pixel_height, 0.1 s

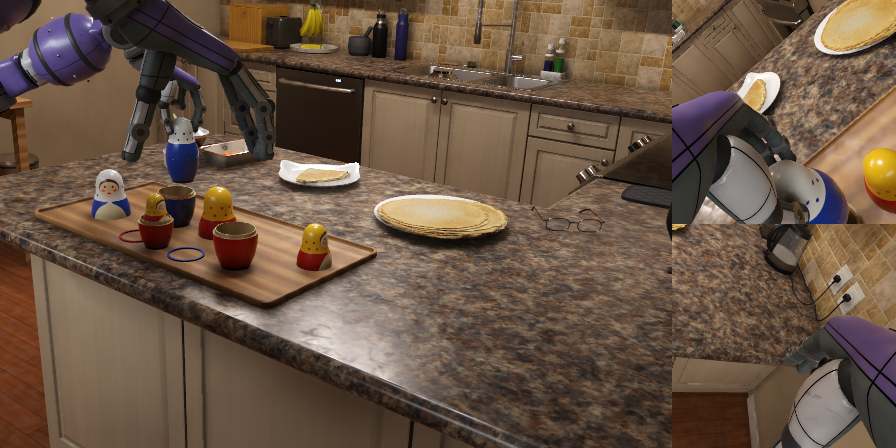R -124 167 682, 0 100 0, 93 0 36, 96, tips 15 -12 123, 21 106 124, 4 106 125, -13 107 122. L -289 313 1431, 0 100 0, -72 1 -69, 35, tips 16 -21 125, 24 -71 125, 5 -71 125, -10 -43 56. Base. Camera 523, 1 33 94, 100 -4 0

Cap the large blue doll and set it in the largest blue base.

R196146355500500500500 L175131198500498500485t501483497i499508499m501508498r500500500 B500500500
